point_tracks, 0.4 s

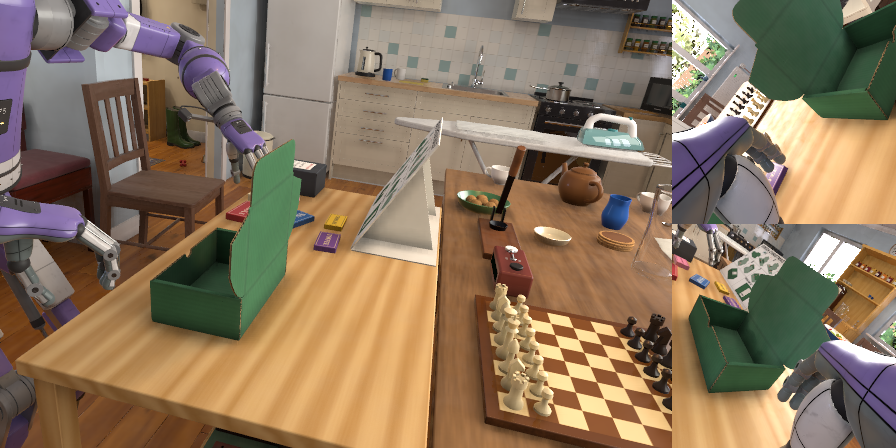R -318 73 588, 13 86 50, 83 -36 42, 49, tips 15 15 125, 21 79 125, 4 79 125, -13 81 122. L -194 -95 1087, 11 91 40, -72 -21 67, 89, tips 15 6 125, 21 -99 125, 4 -99 125, -13 -99 122. Base. Camera 1230, 11 -92 -36
0: (30.4, 195.3, 0.528)
1: (42.9, 294.9, 0.573)
2: (103.3, 271.2, 0.602)
3: (0.015, 0.015, 0.125)
4: (0.021, 0.079, 0.125)
5: (0.004, 0.079, 0.125)
6: (-0.013, 0.081, 0.122)
10: (239.0, 128.1, 1.039)
11: (234.9, 177.2, 1.123)
12: (263.9, 184.6, 1.051)
13: (0.015, 0.006, 0.125)
14: (0.021, -0.099, 0.125)
15: (0.004, -0.099, 0.125)
16: (-0.013, -0.099, 0.122)
base: (0.000, 0.000, 0.000)

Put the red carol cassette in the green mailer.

0: (31.7, 195.5, 0.529)
1: (41.9, 295.4, 0.574)
2: (104.6, 271.3, 0.604)
3: (0.015, 0.013, 0.125)
4: (0.021, 0.080, 0.125)
6: (-0.013, 0.080, 0.122)
10: (247.2, 138.8, 1.132)
11: (228.1, 183.6, 1.195)
12: (266.8, 191.5, 1.160)
13: (0.015, 0.005, 0.125)
